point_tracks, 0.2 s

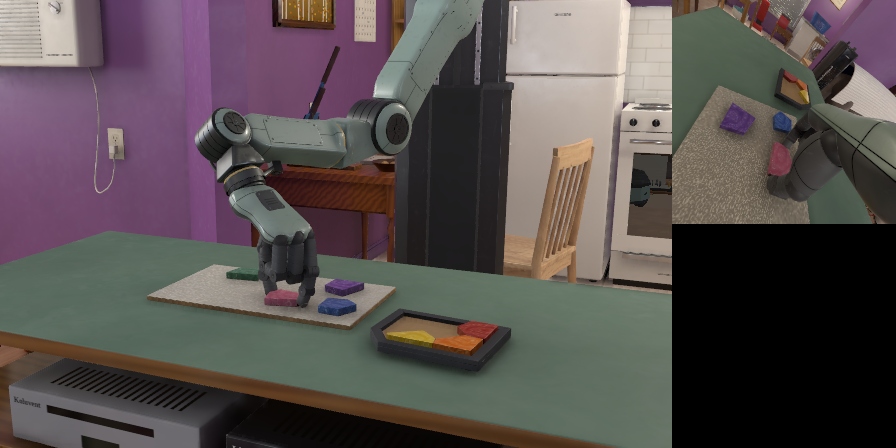R -77 102 1191, 0 98 22, 70 16 -69, 33, tips 20 21 149, 20 93 150, 8 53 85, -14 49 76. Base. Camera 389, 0 -98 -22
0: (284.2, 213.0, 1.165)
1: (274.1, 285.6, 1.210)
2: (296.8, 293.0, 1.173)
3: (0.020, 0.021, 0.149)
4: (0.020, 0.093, 0.150)
5: (0.008, 0.053, 0.085)
6: (-0.014, 0.049, 0.076)
base: (0.000, 0.000, 0.000)

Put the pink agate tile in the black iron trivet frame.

0: (287.7, 205.1, 1.157)
1: (280.5, 279.3, 1.197)
2: (297.3, 284.5, 1.171)
3: (0.020, 0.031, 0.148)
4: (0.021, 0.082, 0.149)
5: (0.008, 0.053, 0.081)
6: (-0.014, 0.049, 0.073)
